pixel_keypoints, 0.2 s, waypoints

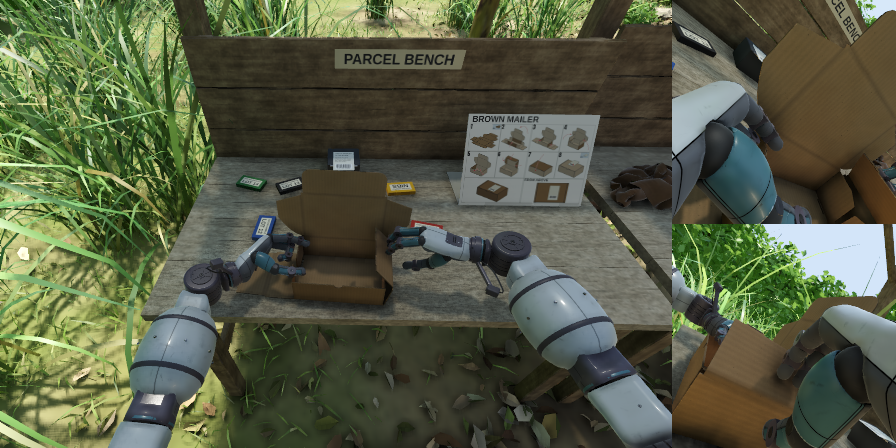R 169 85 847, -68 34 65, -67 -65 -35, 49, tips 21 23 153, 30 93 154, 6 93 154. L -94 88 873, 98 16 10, -5 72 -69, 48, tips 23 -11 153, 21 -105 155, 9 -54 93. Base. Head 0 46. Camera 766, 0 -70 -72

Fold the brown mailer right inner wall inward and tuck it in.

R592528512562562513544536512t499499500i500500500m500500500 L421544511464570506467538512t486506498i496499499m500500500 E499500
